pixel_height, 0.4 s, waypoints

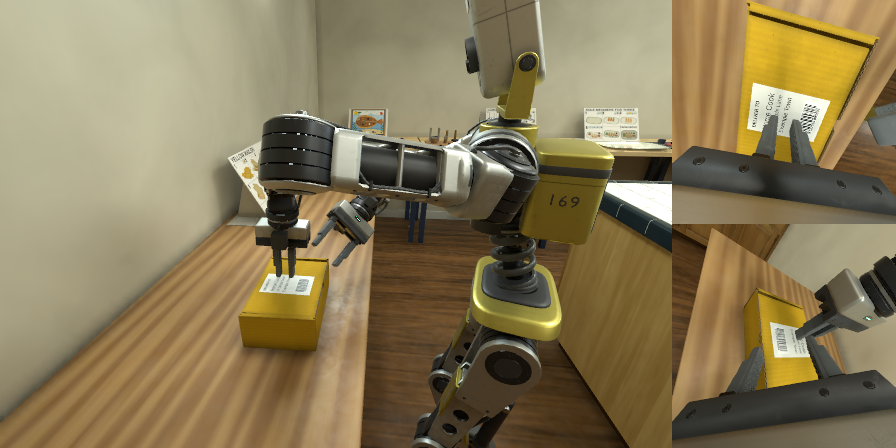R -25 372 689, -59 47 -65, -66 -74 7, 60. L -120 399 649, -3 100 0, 100 3 -9, 18. Base. Camera 517, 0 40 92, 100 1 0

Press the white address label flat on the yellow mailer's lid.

R335229170497499474500 L298278098500500500500 B500500500
